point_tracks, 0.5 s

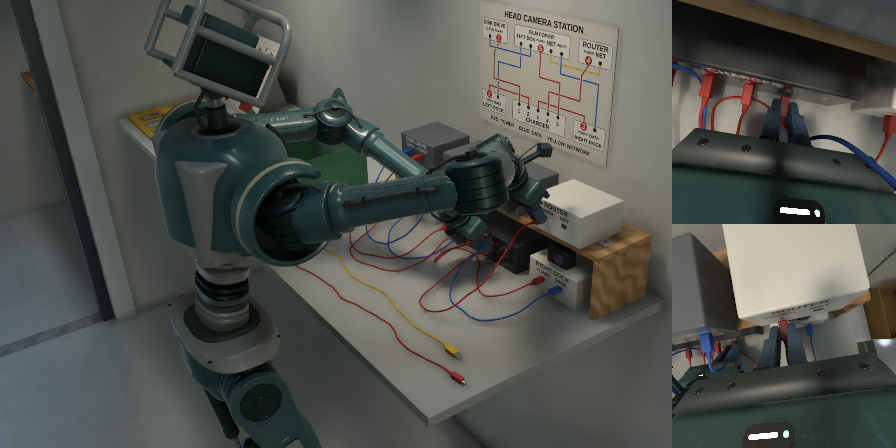R 417 -17 1535, 56 56 61, 50 37 -79, 11. L 345 54 1738, 56 56 61, 50 36 -79, 11. Base. Camera 933, -9 -88 -46
0: (512.6, 180.2, 1.461)
1: (531.0, 212.0, 1.547)
2: (541.6, 217.3, 1.523)
10: (458.5, 217.0, 1.665)
11: (486.2, 248.5, 1.726)
12: (477.7, 243.4, 1.750)
base: (0.000, 0.000, 0.000)

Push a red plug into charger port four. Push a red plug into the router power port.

0: (518.4, 178.9, 1.468)
1: (538.7, 211.1, 1.550)
2: (545.6, 214.5, 1.534)
10: (463.8, 215.2, 1.672)
11: (490.1, 245.2, 1.738)
12: (484.5, 241.9, 1.754)
